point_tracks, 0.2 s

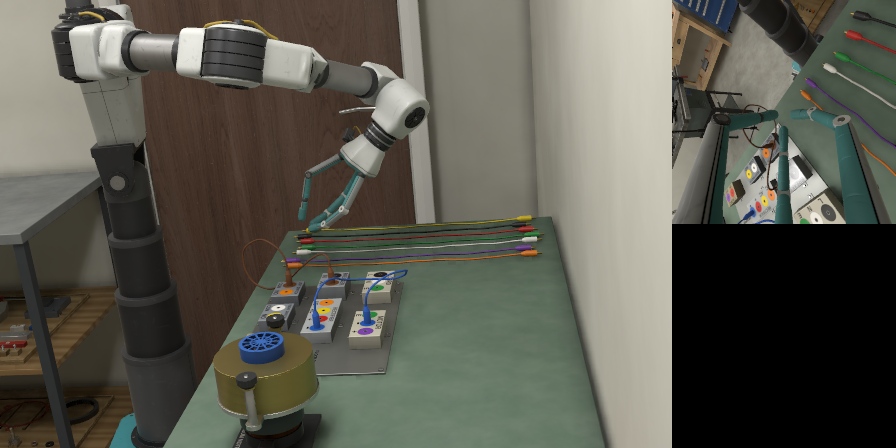R -50 -5 1800, -61 74 27, 79 59 16, 21, tips 0 -17 199, 15 9 200, -15 8 200. Base. Camera 664, -11 -94 -31
0: (347.0, 174.3, 1.767)
1: (301.2, 214.3, 1.797)
2: (317.9, 226.7, 1.803)
3: (0.000, -0.017, 0.199)
4: (0.015, 0.009, 0.200)
5: (-0.015, 0.008, 0.200)
base: (0.000, 0.000, 0.000)

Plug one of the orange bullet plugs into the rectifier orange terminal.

0: (352.6, 194.9, 1.816)
1: (304.6, 228.3, 1.849)
2: (319.4, 241.8, 1.855)
4: (0.015, 0.008, 0.199)
